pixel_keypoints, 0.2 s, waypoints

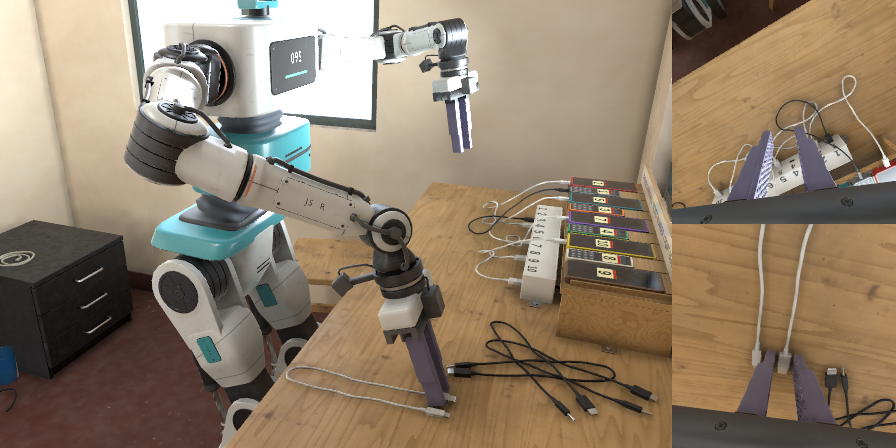R 148 242 850, 32 92 24, 33 -35 88, 24. L 302 -188 1394, 17 94 30, 66 -34 67, 30. Base. Camera 557, 0 -93 -37

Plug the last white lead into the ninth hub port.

R576592478599709492601697468 L619307500 B500500500
